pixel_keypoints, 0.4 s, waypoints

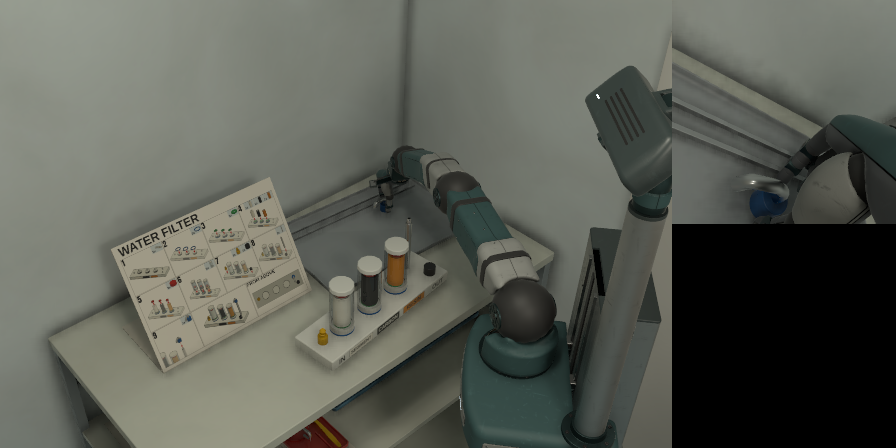R 137 -59 2299, 1 80 60, -24 -58 77, 22, tips 15 21 124, 15 73 125, 7 44 74. Base. Camera 1378, -1 -79 -61

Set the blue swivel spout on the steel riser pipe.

R549413500549471502547462498t499508500i500493500m500500500 B500500500
